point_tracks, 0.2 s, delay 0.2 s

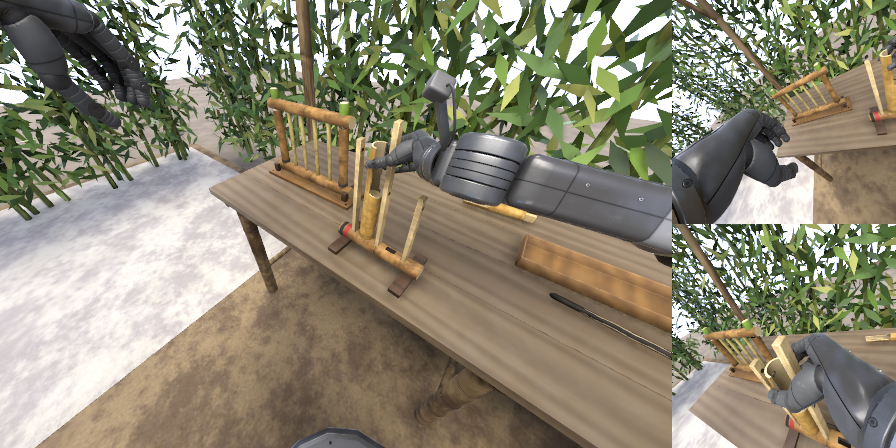R 88 -136 456, -68 2 73, 57 -62 54, 35, tips 16 18 125, 20 67 126, 4 69 125, -12 57 120, -27 63 110. L -273 -153 288, 7 54 84, -23 82 -52, 35, tips 15 -22 125, 21 -71 125, 4 -72 125, -13 -72 121, -28 -74 110. Base. Camera 491, -1 -74 -67
0: (438.3, 139.1, 0.368)
1: (371.7, 162.7, 0.441)
2: (384.3, 150.3, 0.471)
3: (0.016, 0.018, 0.125)
4: (0.020, 0.067, 0.126)
5: (0.004, 0.069, 0.125)
6: (-0.012, 0.057, 0.120)
7: (-0.027, 0.063, 0.110)
10: (-0.8, -37.0, 0.188)
11: (106.4, 116.6, 0.274)
12: (137.0, 93.2, 0.302)
13: (0.015, -0.022, 0.125)
14: (0.021, -0.071, 0.125)
15: (0.004, -0.072, 0.125)
16: (-0.013, -0.072, 0.121)
17: (-0.028, -0.074, 0.110)
base: (0.000, 0.000, 0.000)

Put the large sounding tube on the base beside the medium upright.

0: (438.0, 139.7, 0.370)
1: (370.3, 164.6, 0.439)
2: (385.5, 149.7, 0.476)
3: (0.015, 0.012, 0.124)
4: (0.021, 0.075, 0.126)
5: (0.004, 0.078, 0.125)
6: (-0.012, 0.072, 0.121)
7: (-0.027, 0.076, 0.110)
10: (-0.5, -36.8, 0.188)
11: (106.4, 116.6, 0.274)
12: (137.2, 93.1, 0.303)
13: (0.015, -0.022, 0.124)
16: (-0.013, -0.071, 0.122)
